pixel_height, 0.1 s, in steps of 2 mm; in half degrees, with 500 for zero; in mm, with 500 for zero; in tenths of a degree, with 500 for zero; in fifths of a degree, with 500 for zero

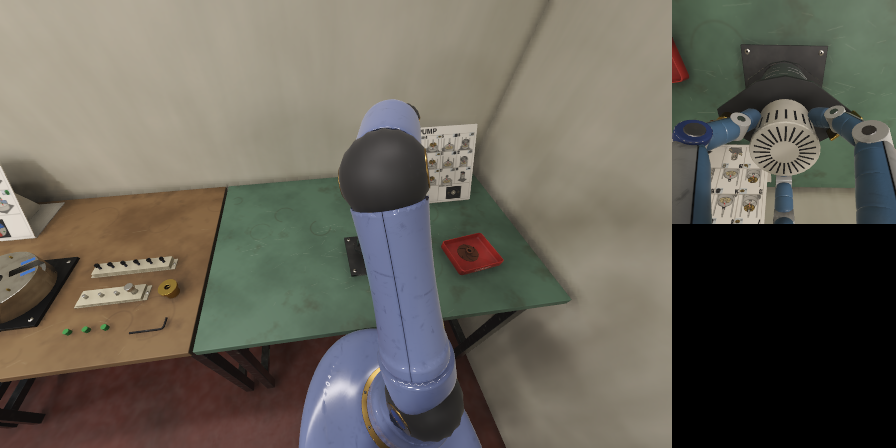R 139 516 521, 0 100 1, -93 0 36, 53, tips 0 -34 146, 30 17 146, -30 17 146. Base. Head -9 49. Camera 1616, 0 75 66, 100 0 0

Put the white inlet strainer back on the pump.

R383207547500500500485t500515495i480489492m520489492 B500500500
